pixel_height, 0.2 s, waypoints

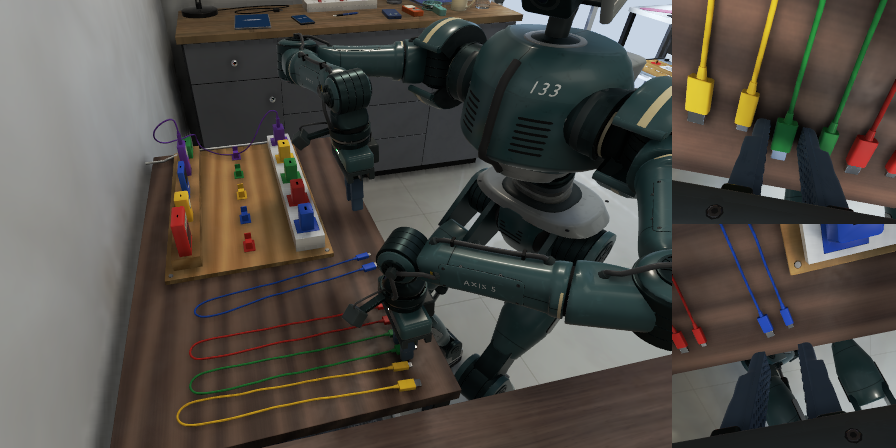R 35 469 671, 8 100 2, -25 0 97, 24. L 113 612 449, 10 100 2, -24 0 97, 24. Base. Camera 614, 0 62 79, 100 0 0

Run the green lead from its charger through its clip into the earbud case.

L402345000500500500500 B500500500
